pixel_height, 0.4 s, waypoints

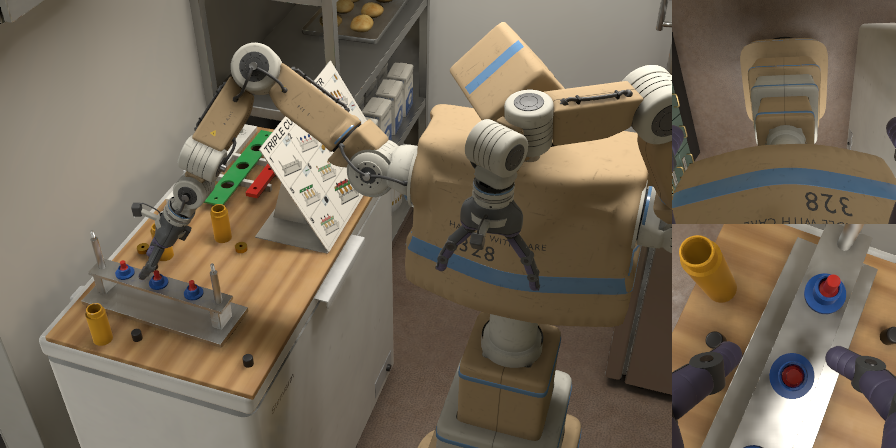R -459 1231 1431, -55 84 4, 6 -1 100, 54, tips 0 -35 146, 0 35 147. L 190 955 1054, 0 100 0, -93 0 36, 126, tips 0 75 146, 0 -74 147. Base. Camera 1390, -3 63 78, 100 5 0

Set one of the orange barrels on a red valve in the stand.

R091292145499447499501t500500500i500501500 L486272434 B500500500
